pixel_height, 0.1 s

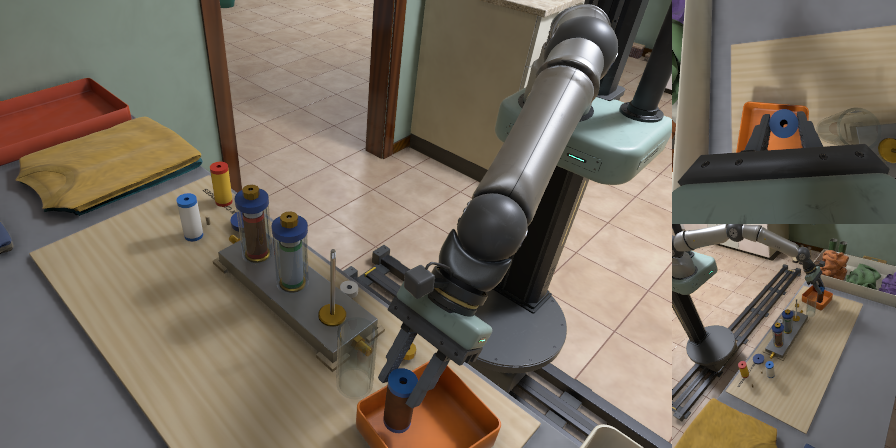R 90 563 384, -42 82 -38, -67 0 74, 36. Base. Camera 688, 1 63 78, 100 -1 0

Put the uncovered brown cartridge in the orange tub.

R400394103500500500491
